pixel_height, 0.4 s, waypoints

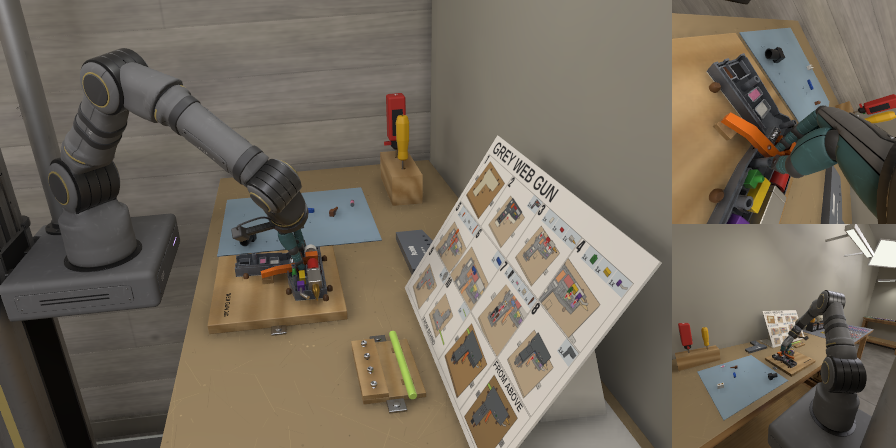R -93 495 913, 20 98 0, -8 1 100, 1, tips 12 29 105, 13 48 106, 5 37 57. Base. Camera 535, -2 42 91, 100 6 0

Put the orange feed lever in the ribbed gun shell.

R300263037500501500499t502507498i501494498m500500500 B500500500
